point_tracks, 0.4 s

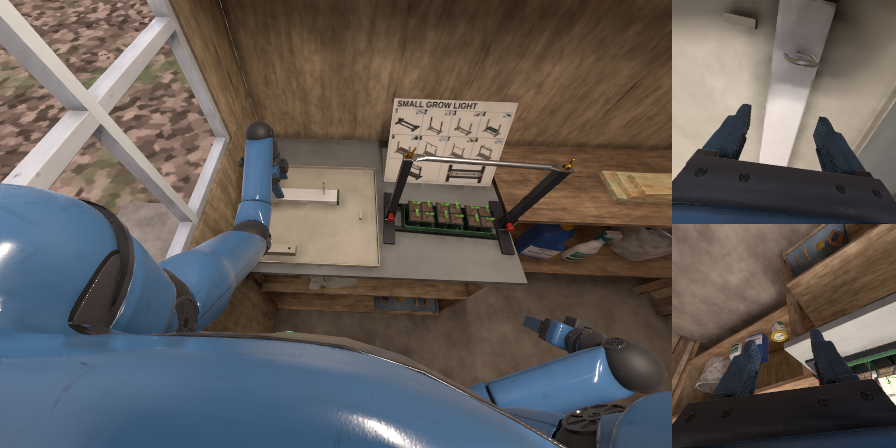R 516 259 628, 18 14 97, -90 -37 22, 60. L -196 -138 910, 9 51 85, 5 -86 51, 75. Base. Camera 792, 0 -51 -86
0: (580.0, 343.1, 0.511)
1: (561.2, 335.2, 0.619)
2: (526.0, 320.1, 0.637)
10: (270.2, 160.3, 0.807)
11: (282.4, 174.6, 0.934)
12: (278.3, 195.2, 0.885)
base: (0.000, 0.000, 0.000)

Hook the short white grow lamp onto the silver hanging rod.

0: (579.8, 343.1, 0.511)
1: (561.0, 335.2, 0.619)
2: (525.9, 320.1, 0.637)
10: (273.4, 166.0, 0.832)
11: (285.0, 179.1, 0.959)
12: (280.9, 199.4, 0.910)
